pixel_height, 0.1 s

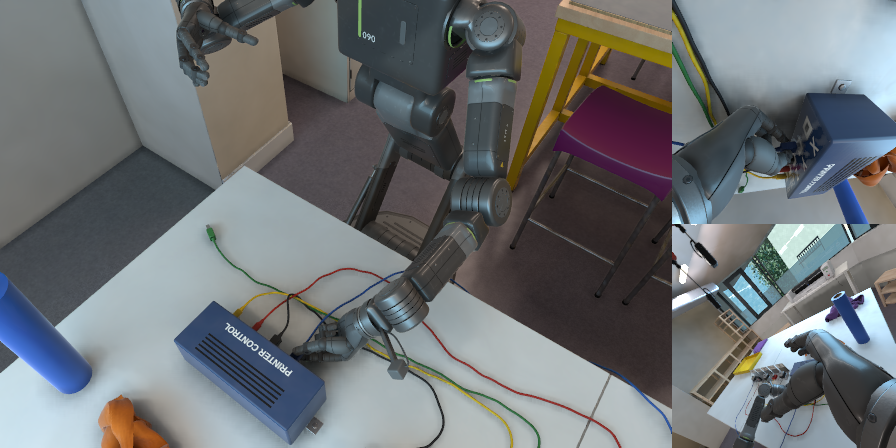R -200 526 792, 78 18 -60, -60 -9 -80, 96, tips 15 -12 123, 21 106 124, 4 106 125, -13 107 122, -28 104 102. L -89 908 416, -98 13 -11, -12 -99 -11, 0, tips 13 -38 123, 15 -60 126, 7 -45 63, -10 -43 56, -22 -42 51. Base. Camera 953, -2 78 62, 100 3 0

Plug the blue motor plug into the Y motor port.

R227053427 L296354052499500501501t506474488i506533484m500500501r500501501l500500500 B500500500
